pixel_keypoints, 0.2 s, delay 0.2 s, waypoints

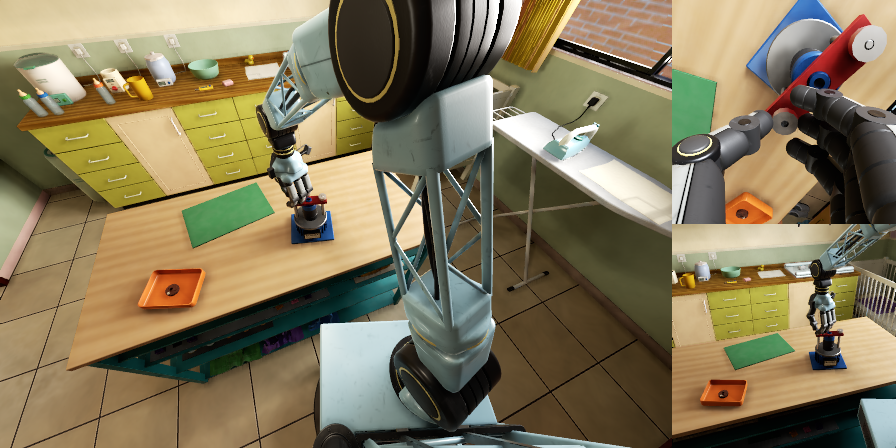R -149 -99 816, 0 61 80, 73 54 -41, 24, tips 0 -23 177, 30 14 176, 0 24 179, -30 14 177. Camera 784, 0 -61 -79

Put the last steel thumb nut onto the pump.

R451416501450452500462461501t500499500i500502500m500502500r500502500
